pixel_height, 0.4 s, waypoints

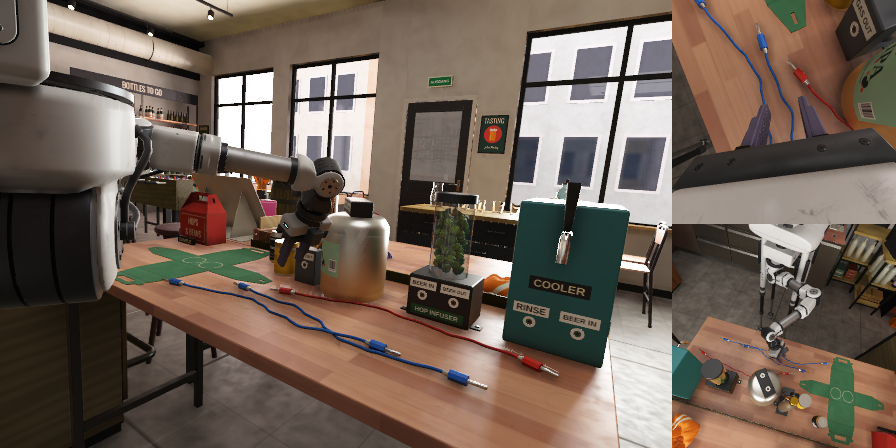R -91 211 832, -33 86 38, 71 -4 71, 40. Camera 327, 1 15 99, 100 -6 0

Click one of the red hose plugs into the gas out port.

R284263085509479499500
